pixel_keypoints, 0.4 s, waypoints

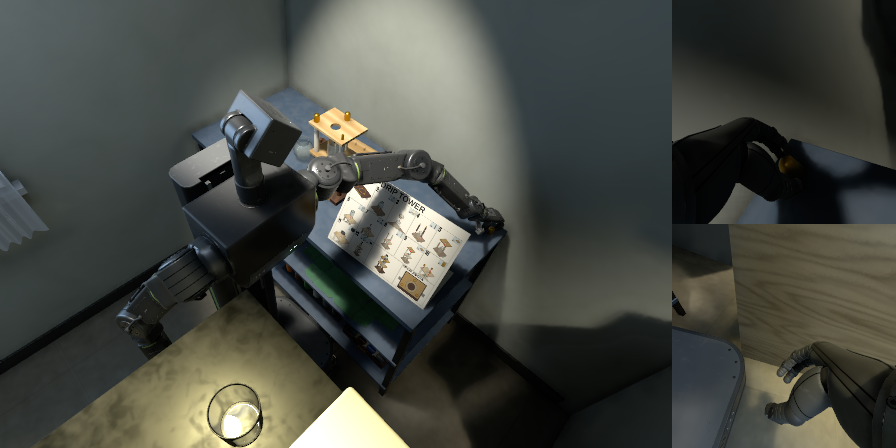R -427 595 1392, 7 27 96, 46 84 -27, 34, tips 12 16 105, 20 63 105, 6 62 105, -8 34 55, -18 33 50. L 582 20 1491, 21 56 80, -94 33 1, 33, tips 12 -17 105, 20 -63 106, 6 -62 105, -9 -34 55, -18 -33 50. Base. Camera 1952, 4 -63 -78

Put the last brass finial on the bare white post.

R364760500376743499380761501t500500500i500499500r500500500l500500500 L657478501648510501659504501t500496500i500505500m500503500r500500499l500500500 B500500500
